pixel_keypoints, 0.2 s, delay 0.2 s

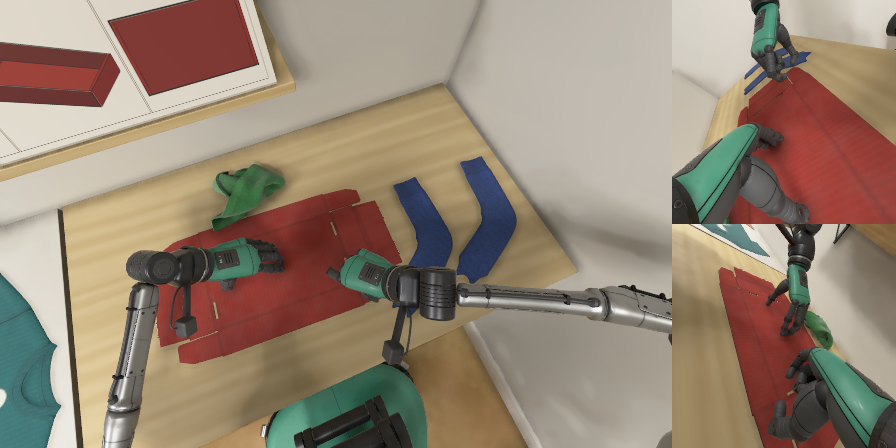R 36 128 637, -5 34 94, -88 -46 11, 21, tips 17 22 106, 17 72 108, 6 44 74, -10 40 66, -21 39 59. L -175 112 668, 2 36 93, -93 35 -12, 96, tips 16 8 123, 21 -106 124, 5 -106 125, -13 -107 122, -28 -104 102. Base. Camera 676, 0 -38 -93

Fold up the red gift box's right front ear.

R541564517539586515520580509t500500500m500500500r499500500l501500500 L403558523393595516444565519t501500500m499496501 B500500500
